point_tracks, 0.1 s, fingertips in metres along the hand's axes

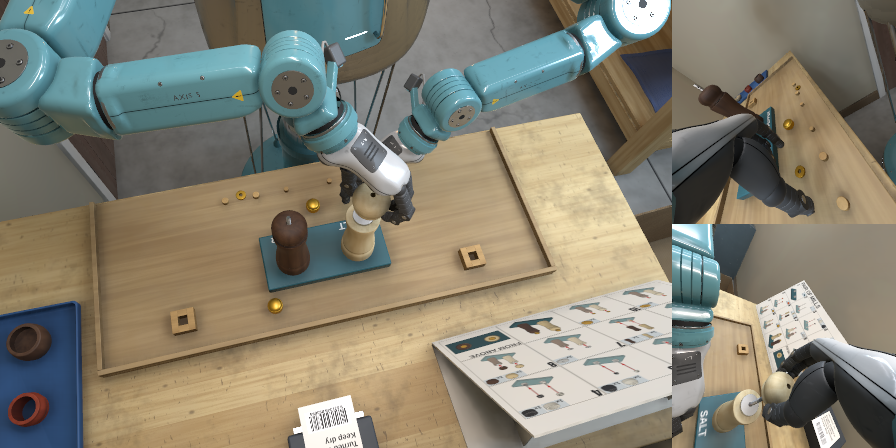R 49 -33 666, -3 41 91, 86 47 -19, 40, tips 15 18 124, 24 73 125, 6 74 125. L 57 -64 876, -5 42 91, 87 -42 24, 55, tips 15 2 125, 15 -93 125, 6 -44 75. Base. Camera 819, 4 -41 -91
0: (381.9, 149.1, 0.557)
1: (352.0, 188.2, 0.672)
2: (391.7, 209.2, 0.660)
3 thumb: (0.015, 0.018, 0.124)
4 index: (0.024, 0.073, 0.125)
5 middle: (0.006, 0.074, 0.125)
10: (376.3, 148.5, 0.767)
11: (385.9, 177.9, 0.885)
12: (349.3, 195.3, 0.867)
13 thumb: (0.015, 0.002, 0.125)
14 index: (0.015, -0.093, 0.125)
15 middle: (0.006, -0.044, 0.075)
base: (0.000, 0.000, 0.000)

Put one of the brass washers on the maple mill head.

0: (377.3, 145.5, 0.567)
1: (354.0, 187.8, 0.680)
2: (383.6, 203.3, 0.671)
3 thumb: (0.016, 0.028, 0.123)
4 index: (0.023, 0.069, 0.125)
5 middle: (0.006, 0.067, 0.124)
10: (376.2, 148.3, 0.767)
11: (382.4, 179.3, 0.883)
12: (352.7, 193.4, 0.868)
13 thumb: (0.015, -0.008, 0.116)
14 index: (0.015, -0.081, 0.111)
